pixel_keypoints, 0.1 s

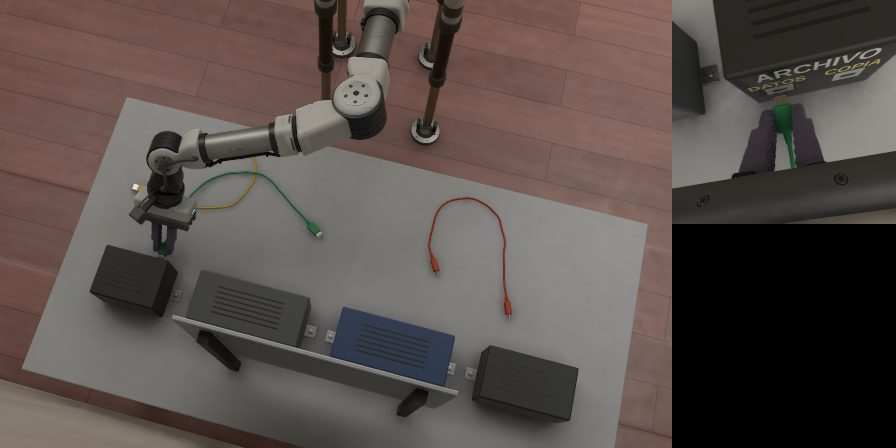R -347 44 1516, -17 78 61, -96 -26 6, 16. Base. Camera 1509, -1 -30 -95

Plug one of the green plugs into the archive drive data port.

R330463499332535500323531499 B500500500
